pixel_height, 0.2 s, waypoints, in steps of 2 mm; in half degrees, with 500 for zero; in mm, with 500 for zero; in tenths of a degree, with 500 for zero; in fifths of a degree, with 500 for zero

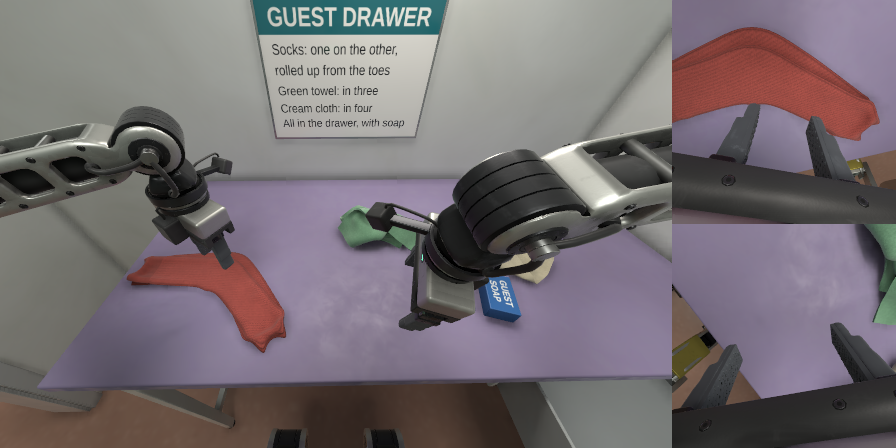R 113 306 182, -8 97 23, 26 -21 94, 88. L -216 315 259, -3 100 3, 85 4 -52, 47. Base. Head 0 43. Camera 1247, 0 68 73, 100 0 0

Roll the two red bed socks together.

R422288468500517503500 L218258465500504501500 B500500500
